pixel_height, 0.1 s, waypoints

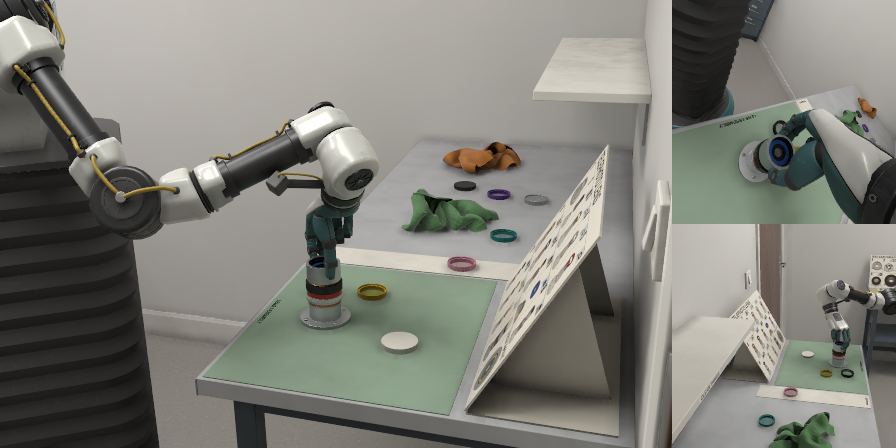R -36 504 1193, 0 100 0, -27 0 96, 50, tips 15 14 124, 24 79 125, 7 78 125, -10 40 64, -21 39 58. Base. Camera 604, -1 34 94, 100 3 0

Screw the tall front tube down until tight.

R323262098499560500485t501515498i500492499m500493498r500500496l501501497 B500501500
